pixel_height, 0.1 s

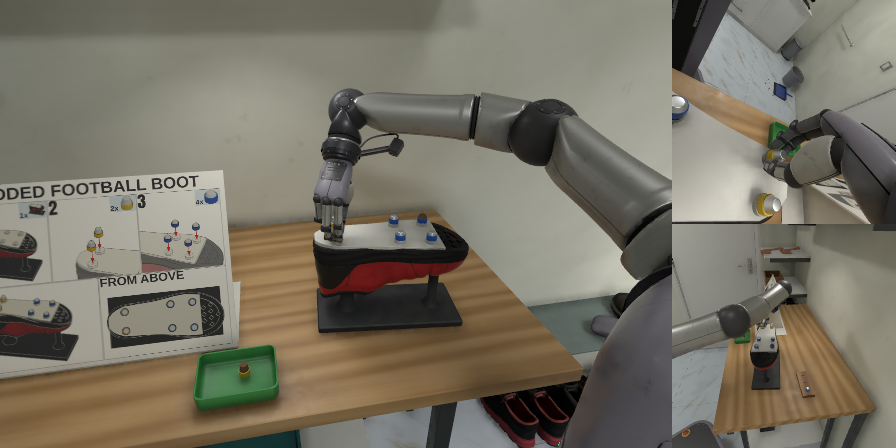R 2 326 592, 0 100 0, -32 0 -95, 11, tips 13 28 104, 20 51 105, 5 52 105, -8 34 52. Base. Camera 510, 0 47 89, 100 0 0

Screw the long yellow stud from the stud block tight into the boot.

R337231183500548500489t500508498i500497499m500495498r500500498 B500500500
